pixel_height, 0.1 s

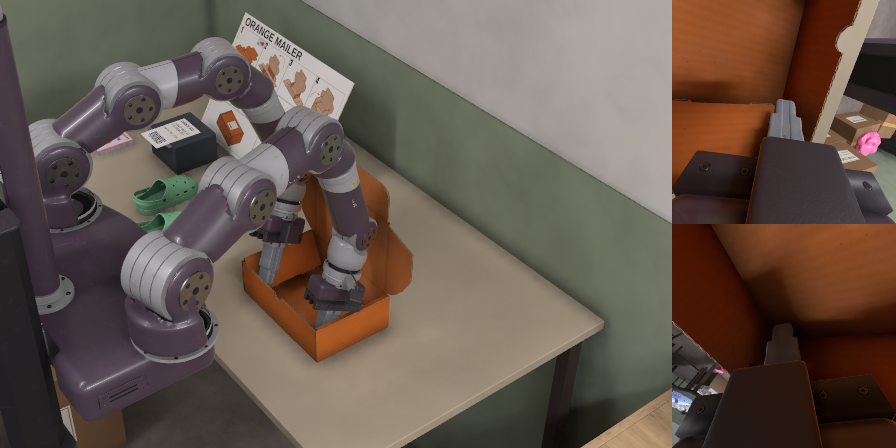R -26 1326 1423, -27 92 -29, 86 37 36, 0. L -132 1296 1570, -23 86 -44, -68 -47 -56, 0. Base. Camera 1349, 0 60 80, 100 0 0

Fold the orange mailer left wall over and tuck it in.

R318346010496499510500 L264277045499500502500 B500500500
